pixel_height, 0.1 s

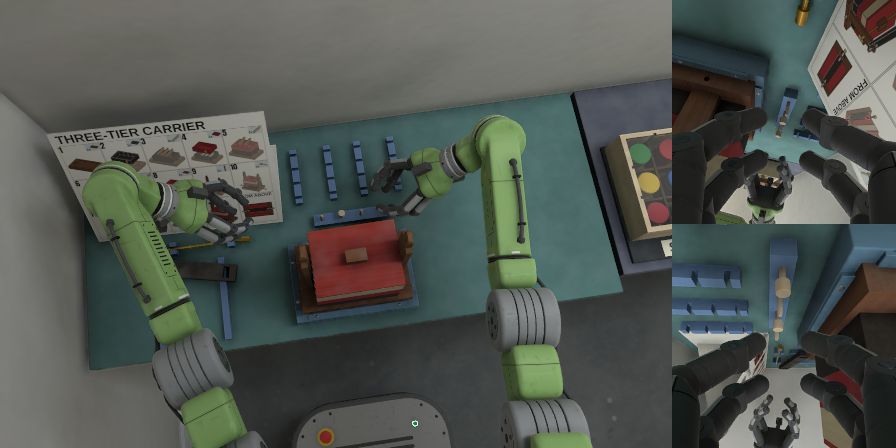R 88 1120 363, -72 67 -18, 24 -1 -97, 24, tips 18 -20 147, 18 20 147, -18 20 147, -18 -20 147. L -192 1084 314, 67 75 5, -27 18 95, 24, tips 18 20 147, 18 -20 147, -18 -20 147, -18 20 146. Base. Camera 1235, -1 96 26, 100 1 0

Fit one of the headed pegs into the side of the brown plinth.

R383197108501500501501t500500500i500500500m500500500r500500500 L237215150500500500501t500500500i500500500m500500500r500500500 B500500500
